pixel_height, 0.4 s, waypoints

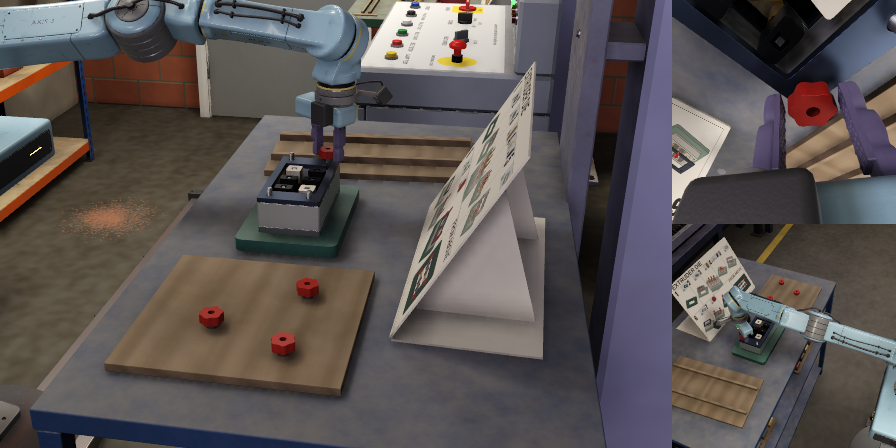R 1 514 1363, 0 100 0, -71 0 70, 37. Base. Camera 615, 0 43 90, 100 0 0

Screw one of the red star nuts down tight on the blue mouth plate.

R338149101500404500500
